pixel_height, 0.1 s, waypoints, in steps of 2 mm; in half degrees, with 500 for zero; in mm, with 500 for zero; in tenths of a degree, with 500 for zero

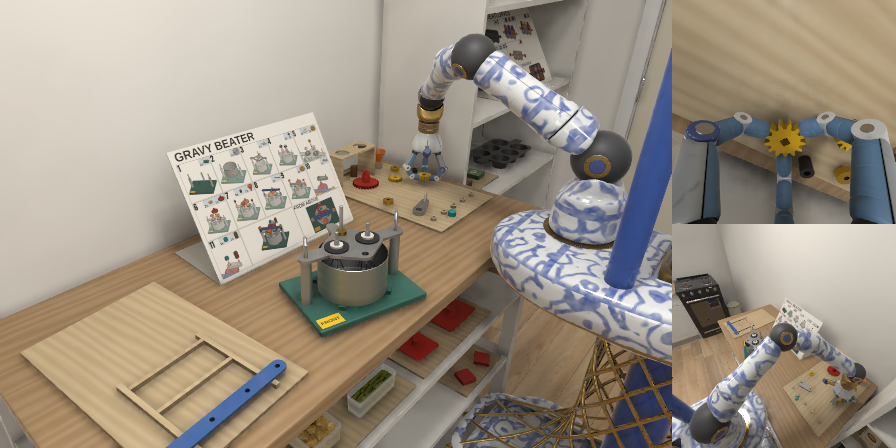R 267 620 1443, 0 100 1, -77 0 63, 36, tips 0 -25 132, 23 12 132, -24 14 132. Base. Camera 1526, 0 47 88, 100 0 0

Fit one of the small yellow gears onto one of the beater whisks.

R422172466500500500486t500507496i490495494m510493494 B500500500
